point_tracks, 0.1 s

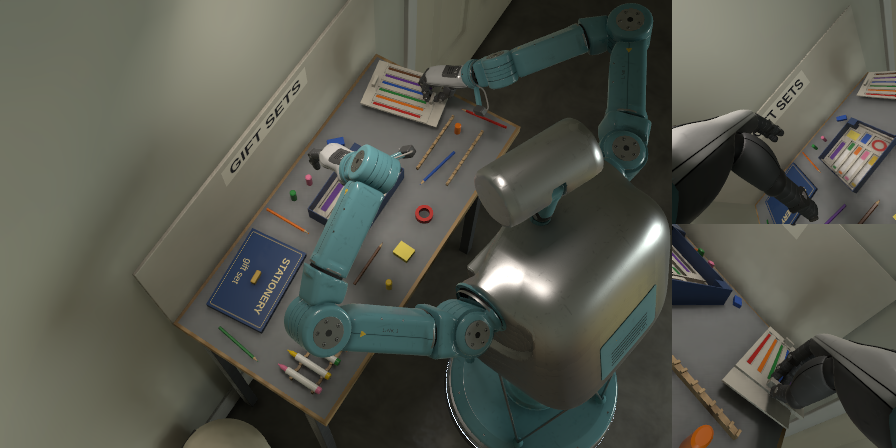R 231 -305 2043, -13 32 94, -91 -42 2, 2, tips 15 37 124, 24 54 126, 6 55 125. L 13 -87 1654, 7 41 91, 72 61 -33, 96, tips 15 12 123, 21 -106 124, 4 -106 125. Base. Camera 1799, -7 -41 -91
0: (444.2, 70.7, 1.930)
1: (435.9, 97.3, 2.043)
2: (427.4, 93.3, 2.043)
3: (0.015, 0.037, 0.124)
4: (0.024, 0.054, 0.126)
5: (0.006, 0.055, 0.125)
10: (337.5, 148.1, 1.545)
11: (363.5, 196.3, 1.636)
12: (320.0, 160.6, 1.673)
13: (0.015, 0.012, 0.123)
14: (0.021, -0.106, 0.124)
15: (0.004, -0.106, 0.125)
base: (0.000, 0.000, 0.000)

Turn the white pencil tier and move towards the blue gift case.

0: (445.3, 67.2, 1.930)
1: (436.1, 94.8, 2.041)
2: (428.1, 92.6, 2.040)
3: (0.018, 0.061, 0.114)
4: (0.021, 0.042, 0.121)
5: (0.005, 0.044, 0.119)
10: (337.5, 148.1, 1.545)
11: (363.4, 196.3, 1.636)
12: (320.0, 160.6, 1.673)
